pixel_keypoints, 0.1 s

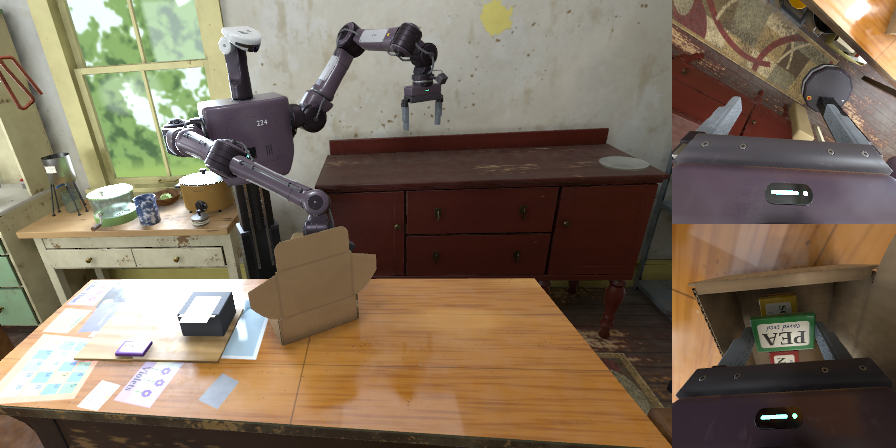R -34 207 1181, 6 90 43, 42 36 -83, 79. L 280 -327 1336, 7 90 43, -92 23 -33, 110. Base. Camera 743, -7 -90 -42

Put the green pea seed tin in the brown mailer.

R484559505482600501493624508 L585292500567354500601345500 B500500500
